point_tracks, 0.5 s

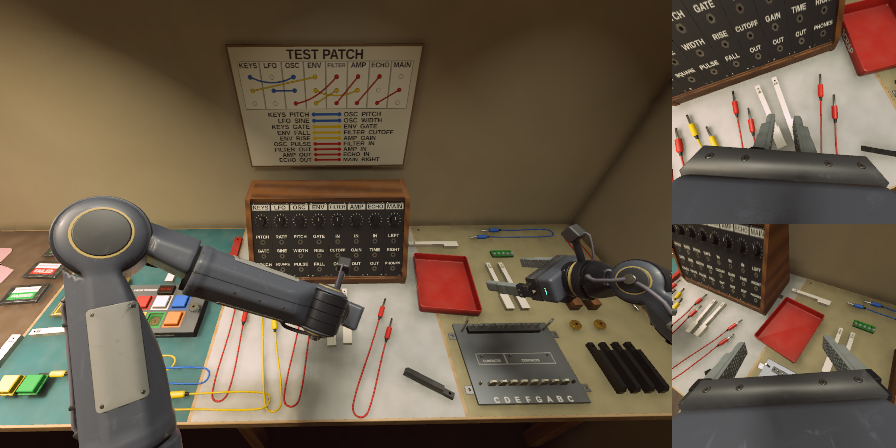R 385 110 664, -40 8 92, 84 -36 40, 110. L 12 195 709, 15 24 96, 92 33 -23, 25. Base. Head 0 42. Camera 747, 0 -74 -67
0: (570.1, 277.6, 0.554)
1: (490.8, 285.9, 0.639)
2: (527.1, 260.7, 0.690)
10: (332.1, 307.3, 0.594)
11: (349.1, 309.9, 0.704)
12: (331.4, 302.3, 0.714)
base: (0.000, 0.000, 0.000)
head: (-0.002, 0.733)

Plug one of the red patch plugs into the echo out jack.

0: (569.9, 277.7, 0.555)
1: (490.7, 286.1, 0.639)
2: (527.0, 260.8, 0.690)
10: (371.3, 325.9, 0.641)
11: (386.0, 316.5, 0.752)
12: (368.3, 311.2, 0.763)
head: (-0.004, 0.733)
